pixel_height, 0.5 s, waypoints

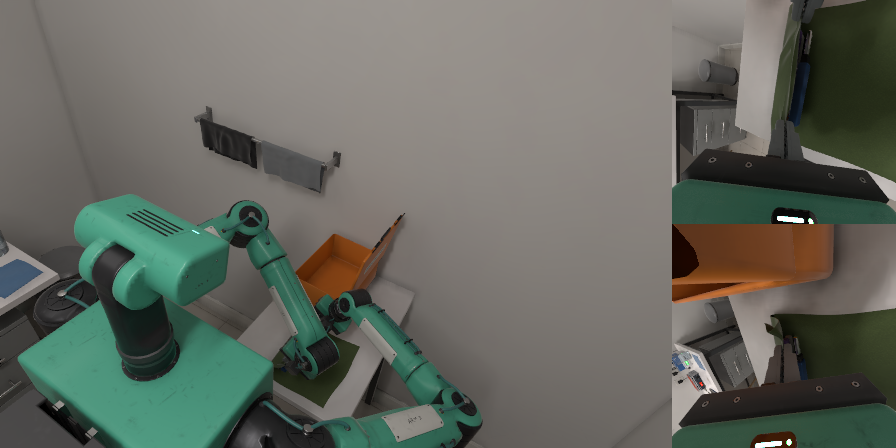R 36 999 779, -49 83 27, 73 56 -40, 2. L -33 997 646, -38 81 44, 72 56 -41, 2. Base. Camera 1063, 6 61 79, 99 -10 0

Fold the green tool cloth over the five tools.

R316328043509500515498 L290364044508500515501 B500500500
